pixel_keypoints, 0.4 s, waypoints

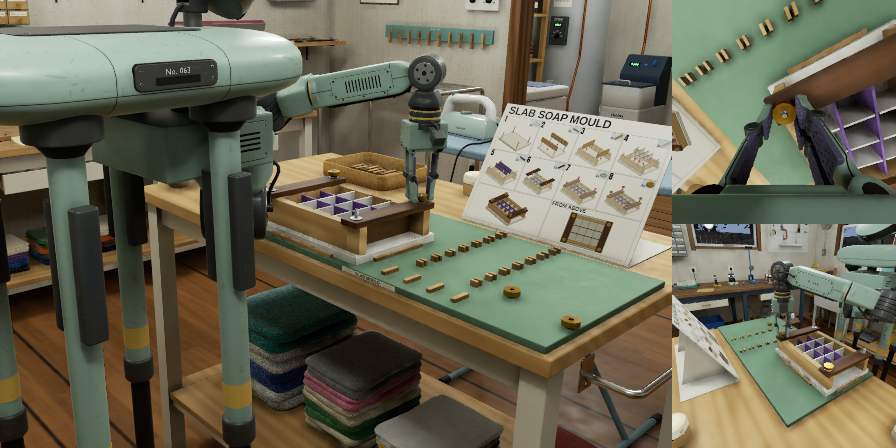R 177 -68 1502, -2 95 31, -97 6 -25, 27. Base. Camera 1354, 1 -95 -31

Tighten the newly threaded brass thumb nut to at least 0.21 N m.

R586365499587451492579449507 B500500500
